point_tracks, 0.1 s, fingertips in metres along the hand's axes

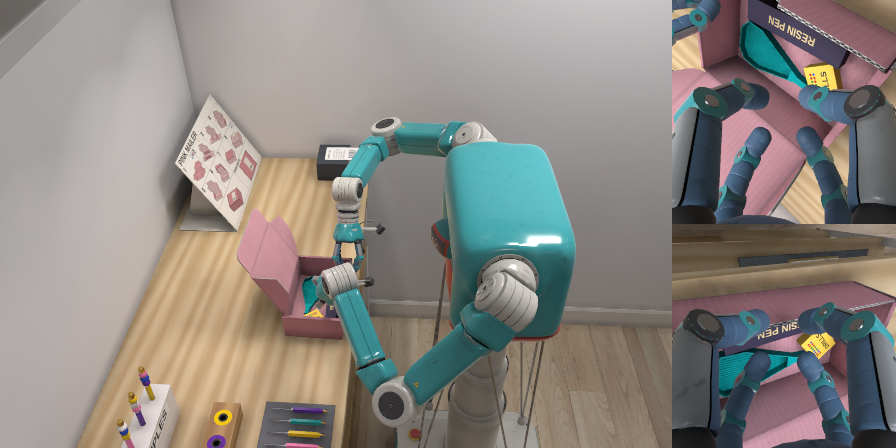R 35 117 1792, 2 98 21, -76 15 -63, 32, tips 0 -22 123, 22 0 123, 0 23 123, -23 0 123. L -19 174 1669, -13 22 97, 80 59 -3, 32, tips 0 23 123, 22 0 123, 0 -22 123, -22 0 123. Base. Camera 2196, -5 -77 -64
0: (347.1, 223.1, 1.766)
1: (354.7, 264.0, 1.808)
2: (340.5, 267.6, 1.775)
3 thumb: (0.000, -0.022, 0.123)
4 index: (0.022, 0.000, 0.123)
5 middle: (0.000, 0.023, 0.123)
6 ring: (-0.023, 0.000, 0.123)
10: (333.5, 285.1, 1.553)
11: (335.6, 297.3, 1.668)
12: (319.4, 285.2, 1.670)
13 thumb: (0.000, 0.023, 0.123)
14 index: (0.022, 0.000, 0.123)
15 middle: (0.000, -0.022, 0.123)
16 ring: (-0.022, 0.000, 0.123)
base: (0.000, 0.000, 0.000)

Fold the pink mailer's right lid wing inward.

0: (349.5, 208.1, 1.786)
1: (356.8, 249.1, 1.827)
2: (342.8, 252.2, 1.795)
3 thumb: (0.000, -0.023, 0.123)
4 index: (0.022, 0.000, 0.122)
10: (334.0, 280.4, 1.562)
11: (338.4, 294.9, 1.674)
12: (322.8, 282.1, 1.680)
14 index: (0.023, 0.000, 0.123)
15 middle: (0.000, -0.023, 0.123)
